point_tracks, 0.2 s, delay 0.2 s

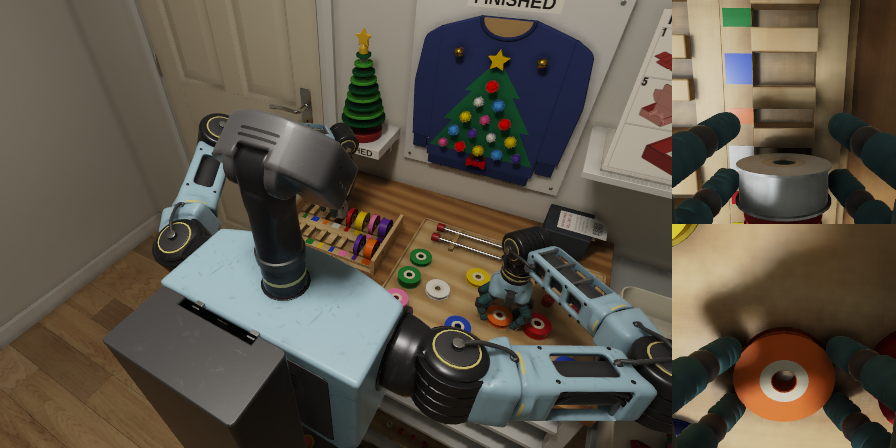R 376 206 920, 4 74 67, 91 25 -33, 45, tips 19 -30 131, 19 31 131, -19 31 131, -19 -31 131. L -4 -58 1166, -10 69 72, 48 -60 64, 47, tips 19 32 131, 19 -32 131, -19 -34 131, -19 34 131. Base. Camera 802, -4 -75 -66
0: (512.3, 278.8, 0.840)
1: (484.2, 308.4, 0.931)
2: (513.9, 317.5, 0.910)
3: (0.019, -0.030, 0.131)
4: (0.019, 0.031, 0.131)
5: (-0.019, 0.031, 0.131)
6: (-0.019, -0.031, 0.131)
10: (337.7, 170.5, 1.081)
11: (339.0, 196.5, 1.188)
12: (327.8, 209.6, 1.145)
13: (0.019, 0.032, 0.131)
14: (0.019, -0.032, 0.131)
15: (-0.019, -0.034, 0.131)
16: (-0.019, 0.034, 0.131)
base: (0.000, 0.000, 0.000)

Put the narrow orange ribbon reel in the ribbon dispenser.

0: (512.1, 279.1, 0.841)
1: (488.3, 310.0, 0.929)
2: (509.3, 316.4, 0.914)
3: (0.019, -0.015, 0.128)
4: (0.019, 0.007, 0.125)
5: (-0.019, 0.008, 0.125)
6: (-0.019, -0.008, 0.125)
10: (338.0, 172.7, 1.085)
11: (338.1, 197.8, 1.194)
12: (326.9, 210.9, 1.150)
15: (-0.019, -0.009, 0.125)
16: (-0.019, 0.009, 0.125)
